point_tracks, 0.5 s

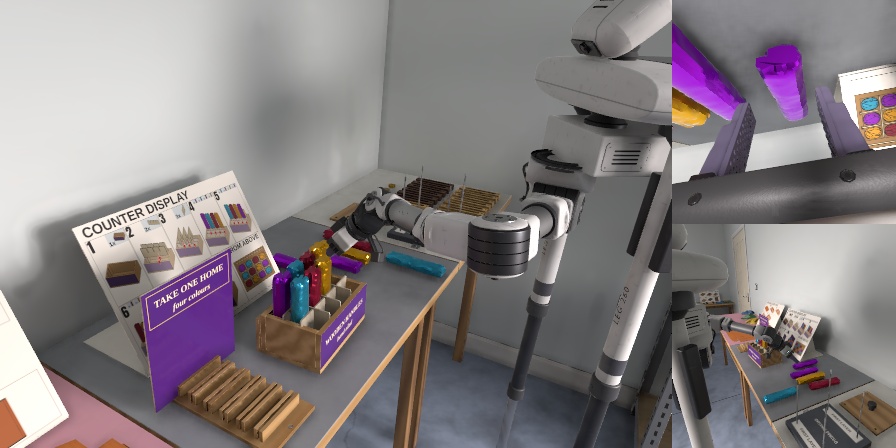R -24 81 1214, -58 55 60, -49 34 -80, 51. Base. Camera 633, 3 -91 -40
0: (354.4, 229.3, 1.143)
1: (332.5, 249.8, 1.243)
2: (317.9, 261.0, 1.186)
base: (0.000, 0.000, 0.000)

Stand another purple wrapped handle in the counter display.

0: (354.1, 237.5, 1.149)
1: (330.2, 253.9, 1.250)
2: (315.3, 265.1, 1.194)
